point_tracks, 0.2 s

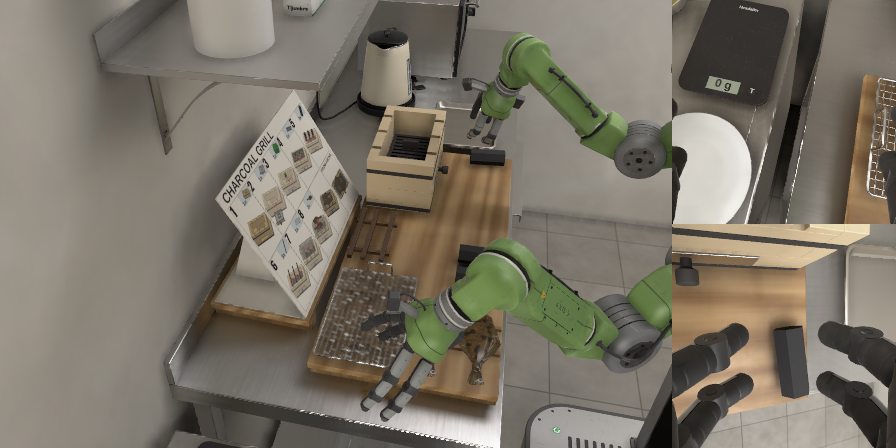R 344 -233 1537, -18 44 88, 22 -85 47, 42, tips 18 -29 147, 18 29 146, -18 29 146, -18 -29 147. L 63 216 974, -63 59 50, 3 -62 78, 126, tips 18 74 147, 18 -74 147, -18 -74 147, -18 74 147. Base. Camera 1866, -2 -78 -62
0: (499.2, 94.7, 1.432)
1: (477.3, 135.8, 1.523)
2: (480.3, 115.4, 1.552)
3: (0.018, -0.029, 0.147)
4: (0.018, 0.029, 0.146)
5: (-0.018, 0.029, 0.146)
6: (-0.018, -0.029, 0.147)
10: (432.0, 324.7, 0.914)
11: (375.6, 329.2, 1.031)
12: (377.2, 406.4, 0.917)
13: (0.018, 0.074, 0.147)
14: (0.018, -0.074, 0.147)
15: (-0.018, -0.074, 0.147)
16: (-0.018, 0.074, 0.147)
base: (0.000, 0.000, 0.000)

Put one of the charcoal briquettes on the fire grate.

0: (500.4, 106.2, 1.454)
1: (486.2, 145.5, 1.551)
2: (488.2, 123.9, 1.577)
5: (-0.018, 0.030, 0.146)
6: (-0.018, -0.030, 0.146)
10: (431.7, 324.7, 0.914)
11: (375.4, 329.3, 1.031)
12: (376.9, 406.4, 0.917)
